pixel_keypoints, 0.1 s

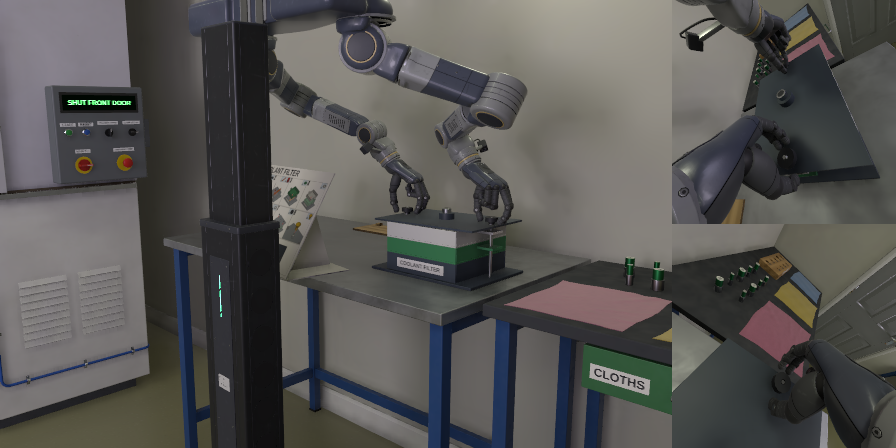R 381 -16 1518, 1 98 17, 69 12 -71, 45, tips 15 17 124, 24 77 125, 6 76 125, -10 41 65, -22 39 59. L 197 -43 1713, 1 99 17, -89 -7 45, 46, tips 15 -16 124, 24 -77 125, 6 -77 125, -10 -40 66, -22 -39 59. Base. Camera 1270, -1 -99 -17

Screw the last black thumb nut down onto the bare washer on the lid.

R655416500639487497668490502t500500500i500501500m500501500r500499501l500500500 L570411500560474499580476501t500500500i500500500m500500500r500500500l500500500
